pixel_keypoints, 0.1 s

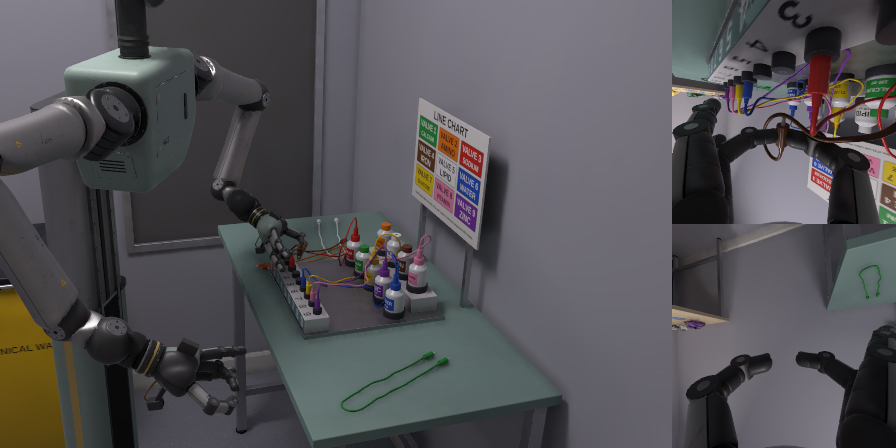R -167 293 1271, 86 44 24, -7 -38 92, 24, tips 0 -22 129, 23 99 132, 0 20 131, -23 102 129. L -96 77 2047, 75 58 -32, 56 -30 77, 6, tips 0 11 129, 23 -78 146, 0 -13 131, -23 -78 145. Base. Camera 993, 3 -92 -39

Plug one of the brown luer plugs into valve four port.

R337713500400764502401744498t500500500i500504496m500500500r500499500 L431518502465554501461558504t500484488m500525482r500500500 B500500500
